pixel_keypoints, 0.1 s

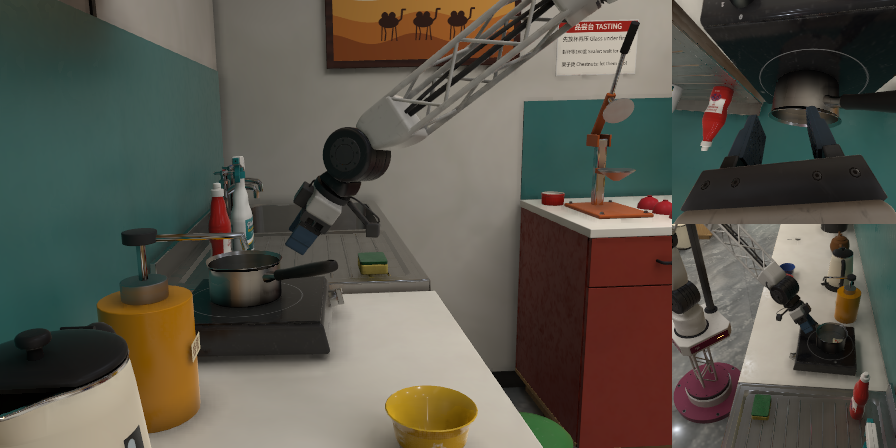R -67 23 1048, -55 75 37, -4 43 -90, 52. Camera 392, -3 -98 -19

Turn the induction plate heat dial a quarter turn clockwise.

R513452498480508506479541511
